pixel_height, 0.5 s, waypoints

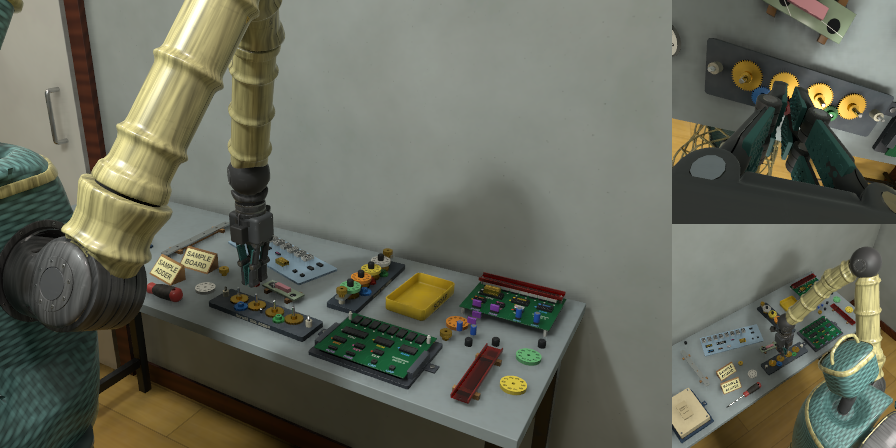R -180 620 1229, 0 100 2, 83 1 -56, 7. Base. Camera 715, 0 38 93, 100 0 0

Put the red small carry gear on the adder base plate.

R259286078499500500493 B500500500
